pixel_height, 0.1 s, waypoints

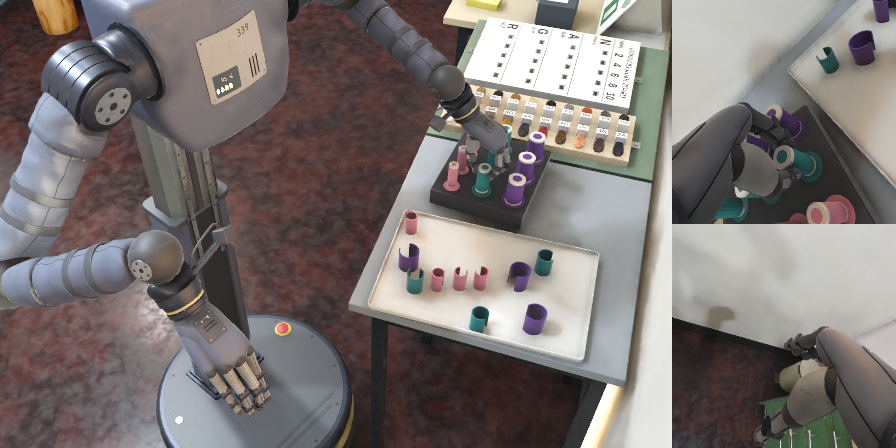R -174 952 617, 0 100 0, 74 0 -67, 96, tips 15 -12 123, 21 106 124, 4 106 125, -13 107 122, -28 104 102. L 296 1126 1242, 3 100 1, -89 2 45, 21, tips 15 -27 125, 23 -63 125, 6 -63 126, -10 -43 56, -22 -42 51. Base. Camera 1234, -2 72 69, 100 3 0

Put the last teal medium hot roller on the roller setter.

R233373283 L484172103500500500485t501486497i499505499m500509497r500500500l501500500 B499500500
